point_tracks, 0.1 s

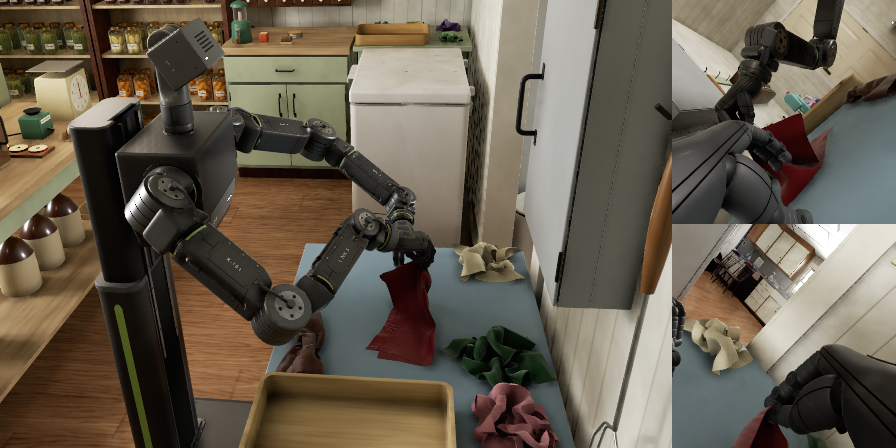R 204 89 1510, 41 75 51, 88 -47 -2, 0, tips 12 34 105, 21 40 105, 5 43 105, -8 36 47, -18 35 43. L 156 98 1640, -1 98 -18, 5 18 98, 47, tips 12 -10 104, 20 -69 105, 5 -69 105, -8 -34 55, -18 -33 50. Base. Camera 1675, -3 -88 -47
0: (404.5, 222.3, 1.448)
1: (419.3, 263.3, 1.510)
2: (426.9, 259.2, 1.509)
3: (0.012, 0.034, 0.105)
4: (0.021, 0.040, 0.105)
5: (0.005, 0.043, 0.105)
6: (-0.008, 0.036, 0.047)
7: (-0.018, 0.035, 0.043)
10: (396.8, 215.2, 1.661)
11: (396.6, 263.6, 1.673)
12: (397.8, 260.4, 1.607)
13: (0.012, -0.010, 0.104)
14: (0.020, -0.069, 0.105)
15: (0.005, -0.069, 0.105)
16: (-0.008, -0.034, 0.055)
17: (-0.018, -0.033, 0.050)
base: (0.000, 0.000, 0.000)

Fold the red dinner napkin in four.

0: (404.1, 220.6, 1.463)
1: (418.7, 263.3, 1.519)
2: (426.7, 260.2, 1.515)
3: (0.014, 0.048, 0.100)
4: (0.018, 0.034, 0.103)
5: (0.005, 0.037, 0.102)
7: (-0.018, 0.036, 0.043)
10: (397.8, 215.4, 1.662)
11: (397.5, 263.8, 1.674)
12: (398.5, 260.5, 1.607)
16: (-0.008, -0.033, 0.055)
17: (-0.018, -0.033, 0.051)
